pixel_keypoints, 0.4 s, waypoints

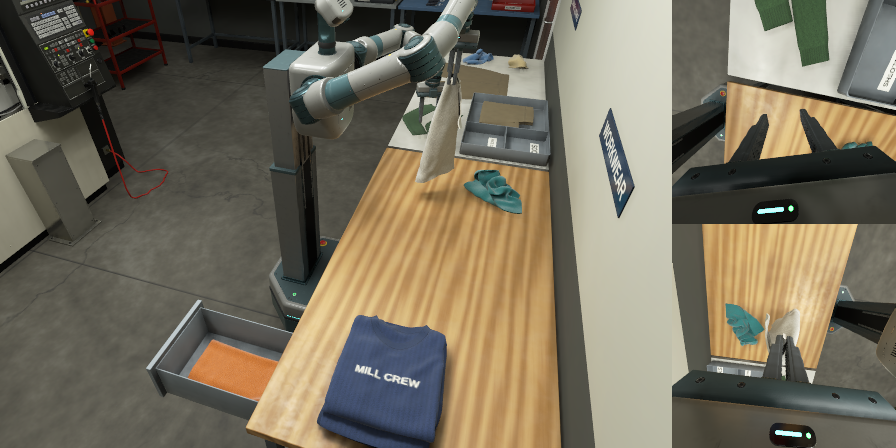R 404 -500 1553, 2 77 63, -95 -19 26, 6. L 425 -483 2052, 2 77 63, 100 -2 0, 59. Base. Camera 1941, -2 -77 -63

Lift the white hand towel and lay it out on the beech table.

R622221451619278455614277453 L593305500599342500582343500 B500500500
